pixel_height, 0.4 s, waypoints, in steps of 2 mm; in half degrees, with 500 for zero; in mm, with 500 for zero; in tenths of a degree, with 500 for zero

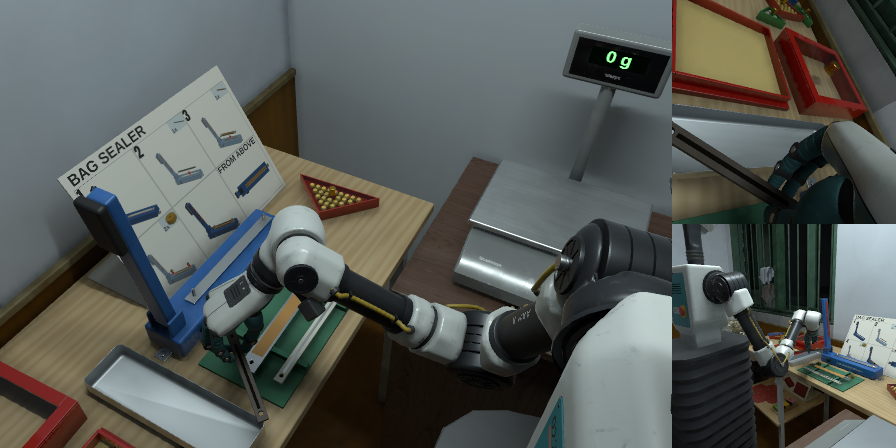R -152 760 514, -5 100 2, -91 -4 -41, 11, tips 15 33 124, 23 59 125, 6 59 125, -10 43 56, -22 41 51. Base. Camera 1722, 0 69 72, 100 0 0

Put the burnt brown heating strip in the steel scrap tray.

R209386478503464504489t502518494i498491497m499491496r500499500l501499501 B500500500
